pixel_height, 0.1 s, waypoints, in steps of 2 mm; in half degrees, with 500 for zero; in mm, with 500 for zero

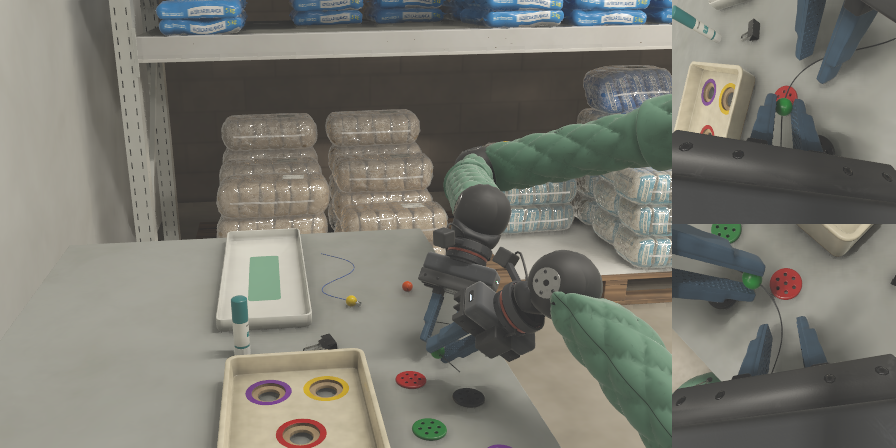R 147 510 947, -37 79 -49, -86 -10 49, 30. L 142 493 883, -64 64 42, 74 65 14, 19. Camera 1370, -1 33 95, 100 2 0

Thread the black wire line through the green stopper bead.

R441336428501507502500 L441348439500500499481
